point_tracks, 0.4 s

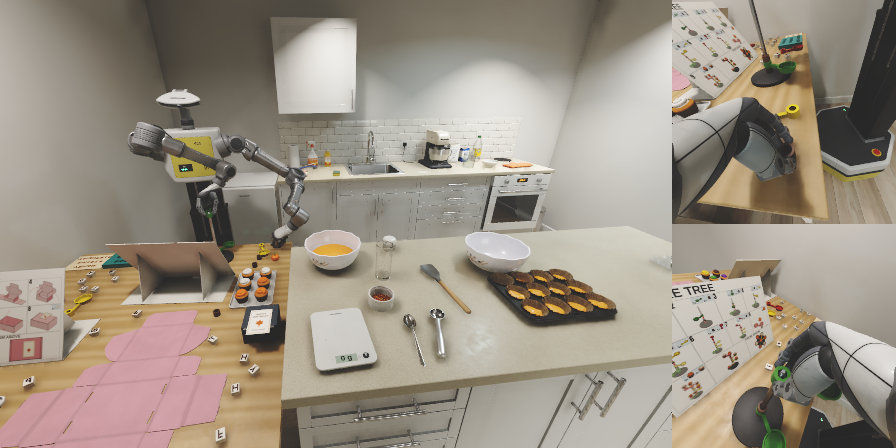R -628 -55 1387, 9 99 14, -94 13 -30, 19, tips 16 32 134, 26 66 136, 7 68 135, -11 47 60. L -326 114 1601, -18 70 69, 87 -21 45, 21, tips 15 -31 134, 26 -68 136, 7 -69 135, -11 -44 71. Base. Camera 779, -1 -91 -41
0: (204.4, 187.6, 1.370)
1: (212.4, 211.5, 1.393)
2: (203.9, 212.4, 1.381)
3: (0.016, 0.032, 0.134)
4: (0.026, 0.066, 0.136)
5: (0.007, 0.068, 0.135)
6: (-0.011, 0.047, 0.060)
10: (279.0, 228.5, 1.518)
11: (281.4, 242.0, 1.610)
12: (274.5, 243.8, 1.591)
13: (0.015, -0.031, 0.134)
14: (0.026, -0.068, 0.136)
15: (0.007, -0.069, 0.135)
16: (-0.011, -0.044, 0.071)
base: (0.000, 0.000, 0.000)

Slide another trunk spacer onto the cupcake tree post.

0: (207.0, 200.0, 1.406)
1: (213.2, 223.3, 1.417)
2: (208.1, 224.0, 1.410)
3: (0.012, 0.050, 0.128)
4: (0.024, 0.060, 0.133)
5: (0.006, 0.056, 0.131)
10: (279.0, 228.5, 1.519)
11: (279.9, 242.5, 1.607)
12: (276.0, 243.5, 1.596)
13: (0.017, -0.052, 0.127)
14: (0.024, -0.057, 0.132)
15: (0.007, -0.059, 0.131)
16: (-0.011, -0.044, 0.068)
